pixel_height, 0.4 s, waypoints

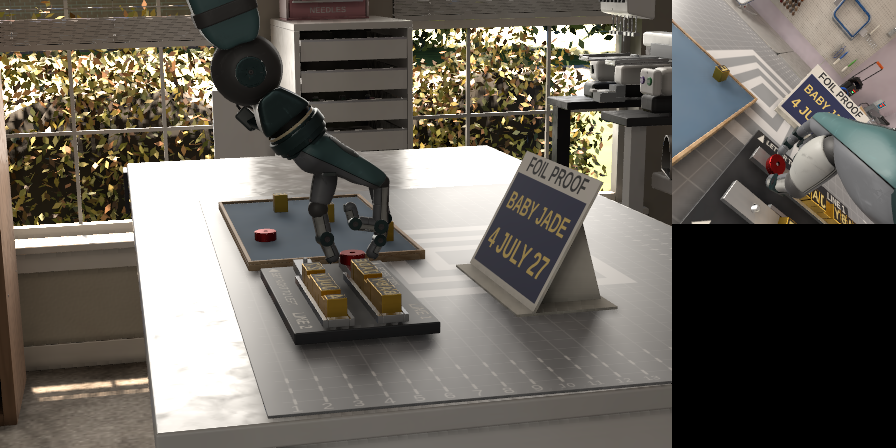R 13 302 1226, 0 100 0, 98 0 19, 18, tips 13 24 124, 18 70 125, 7 44 70. Base. Camera 348, 0 22 98, 100 2 0

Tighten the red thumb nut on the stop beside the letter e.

R352248046500500500482t489515500i510485499m500500500 B500500500
